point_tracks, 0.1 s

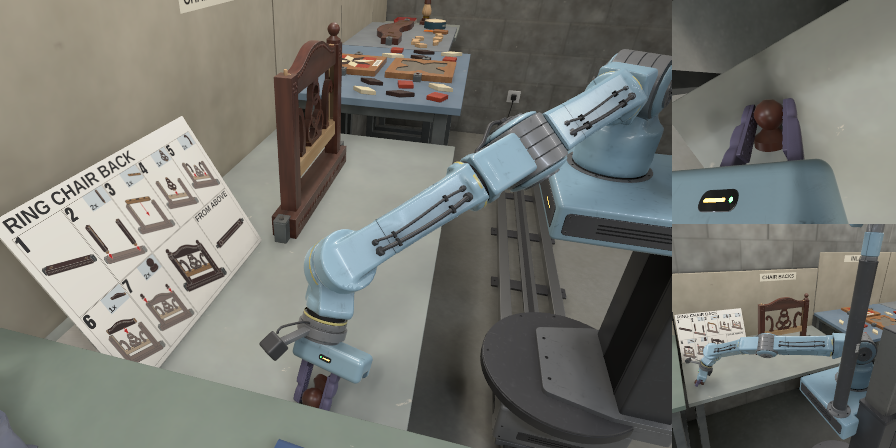R -45 241 664, -26 96 10, -87 -28 42, 29. Base. Camera 573, 1 -85 -53
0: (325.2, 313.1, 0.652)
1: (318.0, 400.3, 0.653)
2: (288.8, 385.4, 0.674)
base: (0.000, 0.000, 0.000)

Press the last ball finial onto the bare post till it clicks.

0: (325.2, 310.5, 0.651)
1: (309.4, 393.5, 0.658)
2: (297.0, 387.2, 0.667)
